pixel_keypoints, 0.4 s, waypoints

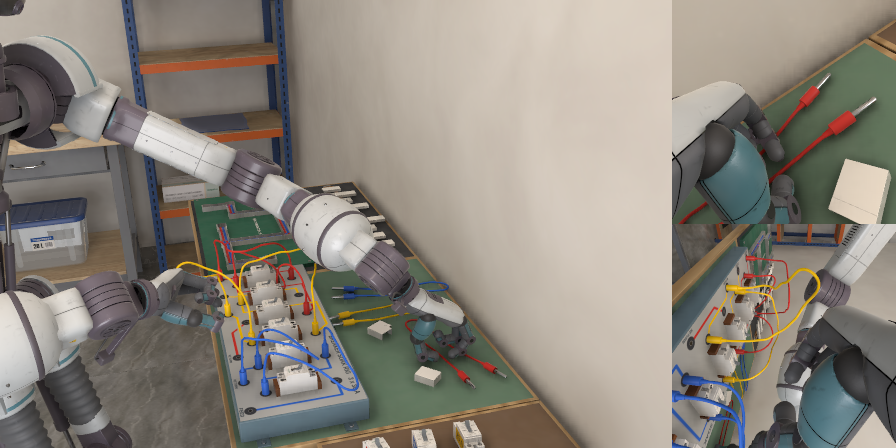R -203 155 1308, 85 33 42, -21 -51 83, 12, tips 24 35 133, 26 81 135, 9 54 93. L 222 281 1508, 7 92 39, -97 15 -19, 8, tips 24 -38 133, 26 -79 135, 9 -55 93. Base. Camera 843, -4 -92 -38

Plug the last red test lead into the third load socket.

R331535481390587480390570484t500500500i500500500m500500499 L604625501599702501610699500t500497500i500506500m500499500 B500500500
